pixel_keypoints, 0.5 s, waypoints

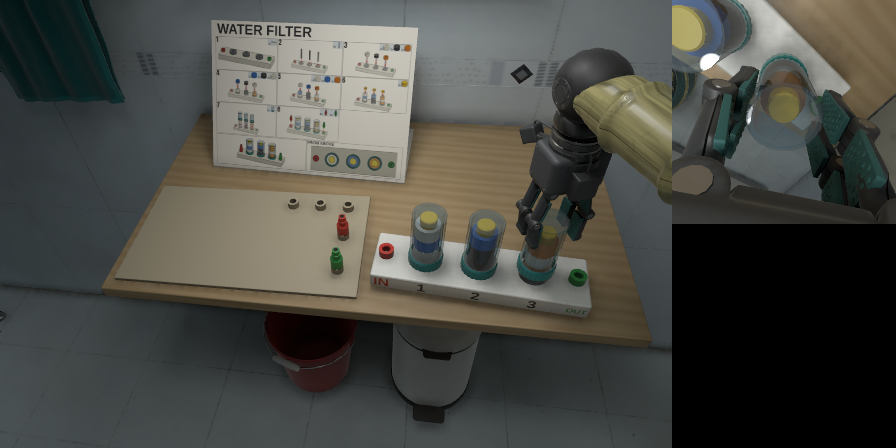R 317 2 772, 7 70 71, 98 -19 9, 53. Base. Camera 722, -6 -70 -72

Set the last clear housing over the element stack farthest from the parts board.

R729413507688513507731500506 B500500500
